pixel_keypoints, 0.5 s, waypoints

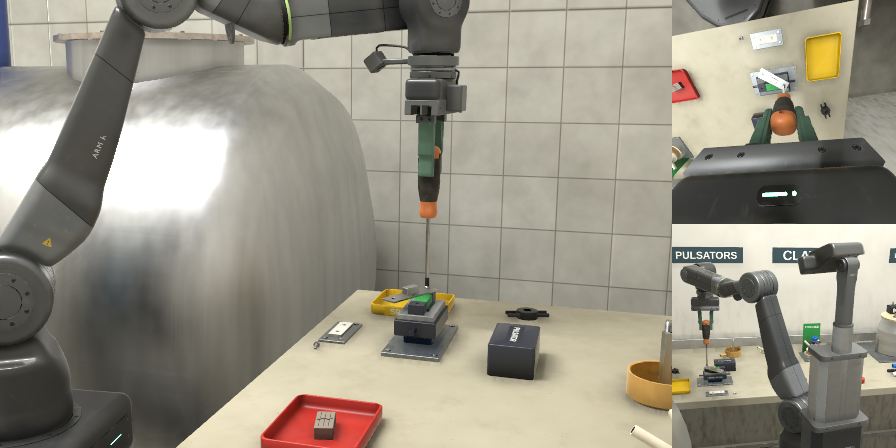R 132 -81 1110, -1 98 18, 37 -17 91, 31. Camera 367, 0 -98 -18

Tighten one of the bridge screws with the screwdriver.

R593285500579415520603415481
